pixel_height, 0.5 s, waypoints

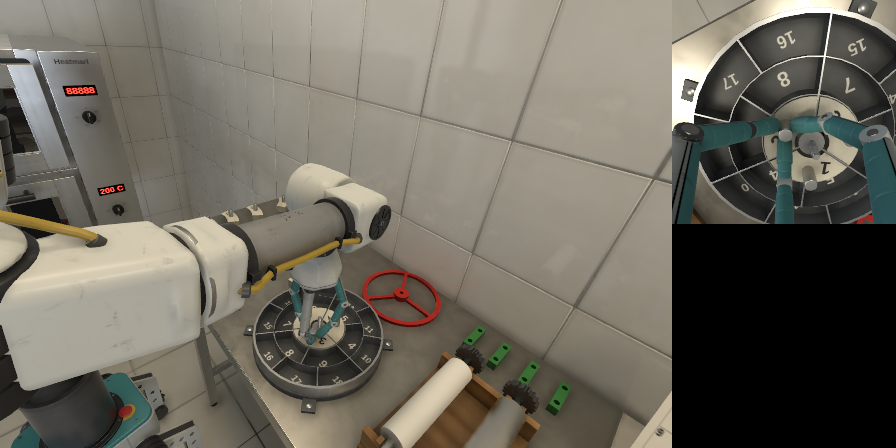R -9 489 414, 0 100 2, 24 -2 97, 11, tips 0 -11 199, 10 7 200, -10 6 200. Base. Camera 543, 4 51 86, 100 -7 0

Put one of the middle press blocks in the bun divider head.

R298307091500483500517t500490500i508504500m491505500 B500500500
